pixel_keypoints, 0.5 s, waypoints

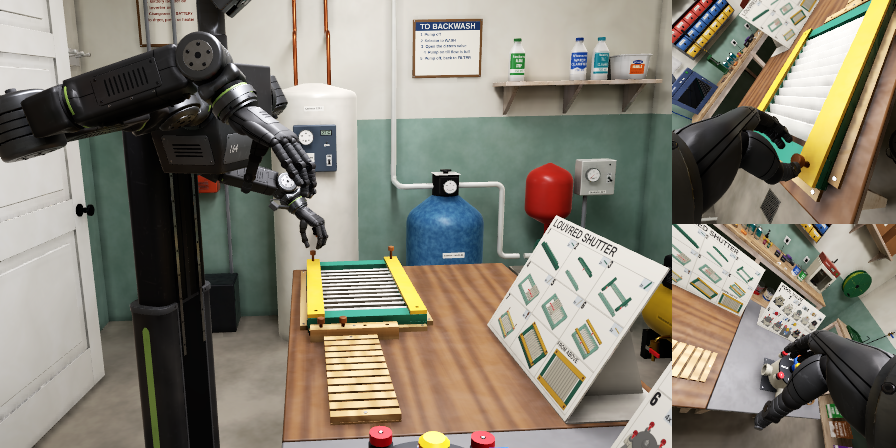R -83 -51 827, 2 98 21, 94 5 -32, 81, tips 13 -10 103, 18 89 104, 3 90 105, -11 90 102, -24 88 86. L -69 63 1773, 6 98 21, -89 -4 45, 27, tips 12 -19 104, 20 -59 105, 5 -59 106, -8 -34 55, -18 -33 49. Base. Camera 539, -2 -98 -21

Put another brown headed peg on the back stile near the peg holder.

R438316499 L498480395492543400508546391i500500500m500500500r500500501l501500501 B500500500
